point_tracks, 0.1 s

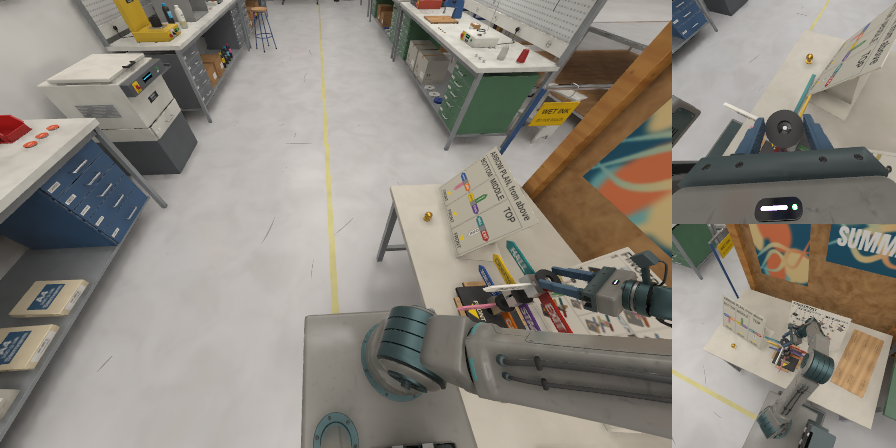R 550 137 570, -40 -6 91, 84 -43 34, 55. Base. Camera 834, 0 -61 -80
0: (626.0, 293.3, 0.460)
1: (543.5, 284.5, 0.557)
2: (558.4, 269.3, 0.583)
base: (0.000, 0.000, 0.000)

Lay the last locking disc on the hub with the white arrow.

0: (617.8, 295.5, 0.473)
1: (539.5, 285.4, 0.572)
2: (552.5, 272.4, 0.594)
base: (0.000, 0.000, -0.001)
